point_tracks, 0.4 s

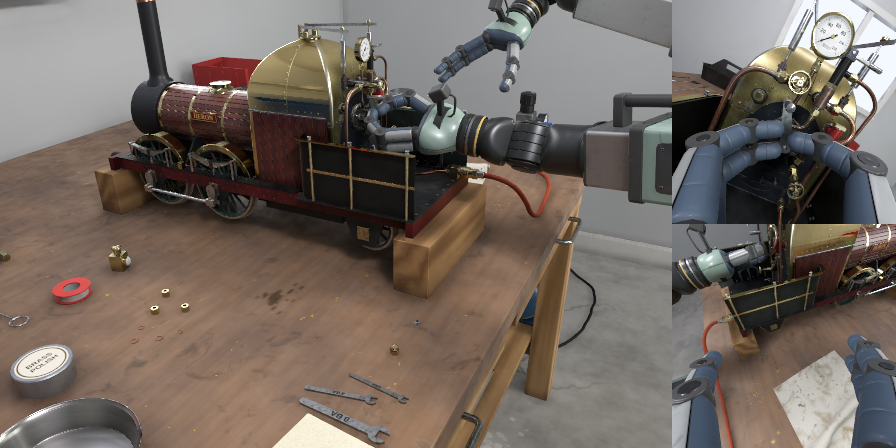R 253 -270 1062, -62 77 -16, -61 -34 71, 126, tips 0 -75 146, 12 74 147, -12 74 147. L 54 -169 891, -88 -26 40, 45 -74 50, 4, tips 0 12 129, 12 -8 130, -12 -9 131. Camera 463, -4 -90 -44
0: (509.0, 30.4, 1.081)
1: (504.6, 83.4, 1.009)
2: (442.6, 70.9, 1.114)
3: (0.000, -0.075, 0.146)
4: (0.012, 0.074, 0.147)
5: (-0.012, 0.074, 0.147)
10: (443.7, 128.8, 0.843)
11: (373.1, 108.9, 0.897)
12: (366.7, 118.8, 0.885)
13: (0.000, 0.012, 0.129)
14: (0.012, -0.008, 0.130)
15: (-0.012, -0.009, 0.131)

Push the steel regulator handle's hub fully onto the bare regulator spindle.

0: (509.1, 30.4, 1.081)
1: (504.7, 83.4, 1.009)
2: (442.7, 70.9, 1.114)
10: (442.7, 125.0, 0.843)
11: (371.0, 108.9, 0.897)
12: (365.9, 117.3, 0.887)
13: (0.000, 0.001, 0.123)
14: (0.012, -0.003, 0.128)
15: (-0.012, 0.002, 0.124)
